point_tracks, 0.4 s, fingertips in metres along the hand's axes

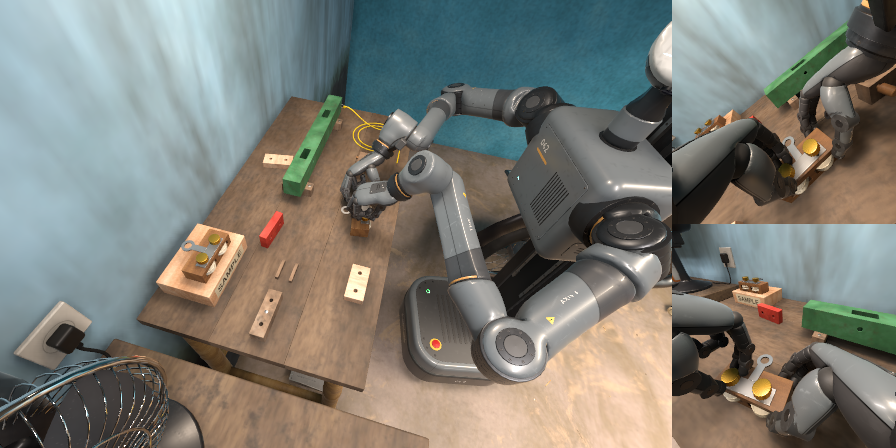R 73 -68 886, 5 96 29, -100 3 9, 43, tips 17 17 124, 26 76 124, 6 76 125, -14 43 56. L 80 -26 817, -6 61 79, 97 23 -11, 18, tips 16 -30 124, 25 -64 125, 6 -65 126, -13 -40 66. Base. Camera 674, 6 -62 -78
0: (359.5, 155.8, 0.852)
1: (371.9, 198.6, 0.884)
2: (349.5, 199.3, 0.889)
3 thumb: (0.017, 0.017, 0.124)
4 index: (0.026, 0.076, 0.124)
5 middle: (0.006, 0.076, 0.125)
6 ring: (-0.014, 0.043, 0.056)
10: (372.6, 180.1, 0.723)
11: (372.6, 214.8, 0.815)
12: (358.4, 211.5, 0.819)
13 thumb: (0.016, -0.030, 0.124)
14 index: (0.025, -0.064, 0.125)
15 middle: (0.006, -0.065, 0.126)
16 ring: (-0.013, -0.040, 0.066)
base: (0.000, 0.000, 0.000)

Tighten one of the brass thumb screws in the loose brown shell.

0: (359.4, 155.7, 0.852)
1: (369.2, 198.6, 0.884)
2: (352.1, 199.2, 0.889)
3 thumb: (0.019, 0.041, 0.119)
4 index: (0.027, 0.066, 0.124)
5 middle: (0.005, 0.063, 0.121)
6 ring: (-0.013, 0.043, 0.056)
10: (372.7, 179.8, 0.724)
11: (368.3, 215.6, 0.813)
12: (362.7, 210.8, 0.822)
13 thumb: (0.018, -0.044, 0.120)
14 index: (0.024, -0.058, 0.123)
15 middle: (0.006, -0.059, 0.123)
16 ring: (-0.013, -0.040, 0.064)
